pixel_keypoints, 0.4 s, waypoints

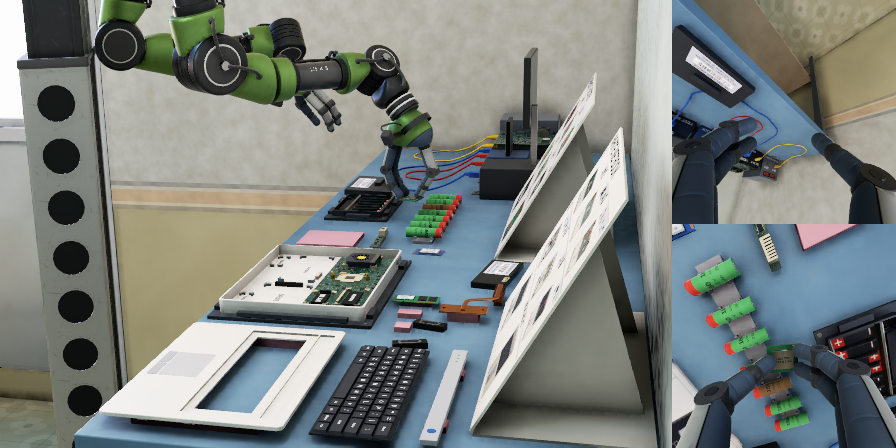R 141 -64 1937, 4 96 26, -85 -11 51, 18, tips 0 -18 145, 12 18 147, -12 17 147. L -27 -233 2316, 51 73 45, -52 -16 84, 59, tips 0 39 146, 12 -37 147, -12 -37 147. Base. Camera 503, -3 -97 -26

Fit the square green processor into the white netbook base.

R562377424567480424559476425t500509497i500493498m500491497 L459283500477343501497347499t500501500i500500500m500500500
